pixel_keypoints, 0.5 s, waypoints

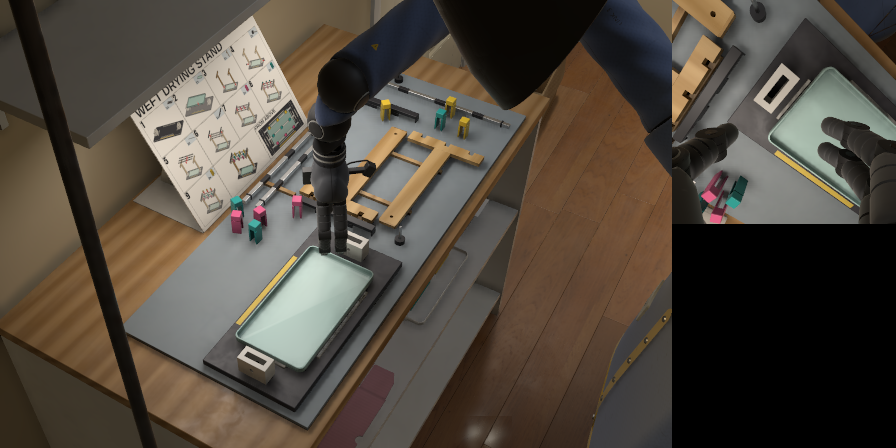R -12 7 1685, 0 71 71, 9 70 -71, 89, tips 0 -62 177, 15 50 178, -15 50 178. Base. Camera 1318, 0 -70 -71

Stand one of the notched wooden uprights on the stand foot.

R508388535517438525498474543t500520500i500489500m500489500 B500500500
